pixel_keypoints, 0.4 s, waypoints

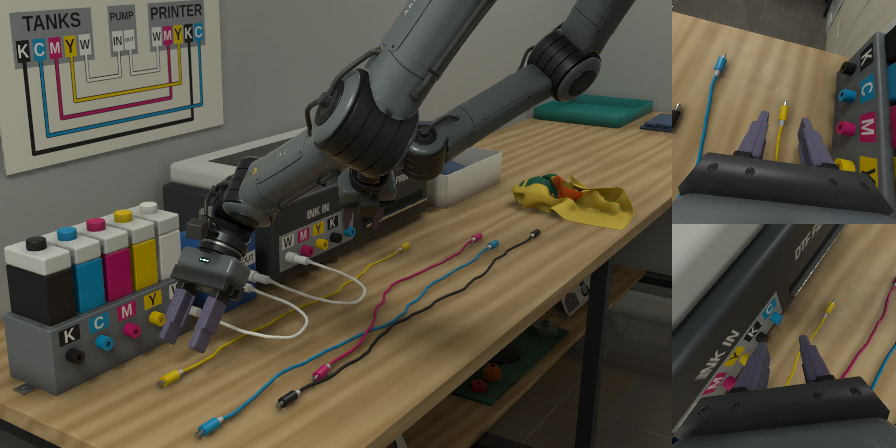R 44 -9 1598, -9 54 84, 99 -3 12, 42. L -209 157 1212, -34 90 -29, -85 -16 51, 42. Base. Camera 570, 0 -95 -30

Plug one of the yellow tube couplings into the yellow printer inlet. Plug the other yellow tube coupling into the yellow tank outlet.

R537434536531487540563492524 L381550500
